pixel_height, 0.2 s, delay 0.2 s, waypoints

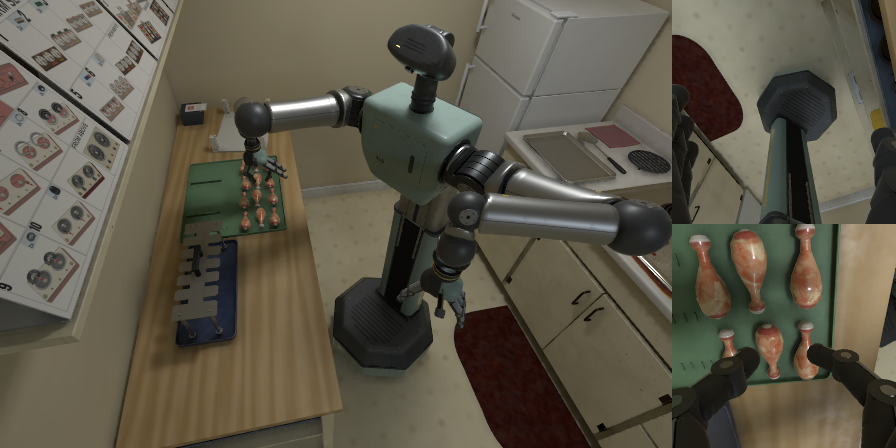R -298 944 1113, 4 100 -2, 98 -4 19, 34, tips 0 -27 145, 23 102 129, 0 25 146, -23 103 129. L 247 775 437, 0 100 0, -94 0 33, 126, tips 0 76 145, 23 -74 147, 0 -74 147, -23 -74 147. Base. Camera 1106, 1 74 68, 100 -1 0

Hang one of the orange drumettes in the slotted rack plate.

R269175119499500500499t500500500i500501500m500500500r500499500 L430305331500500500500 B500500500
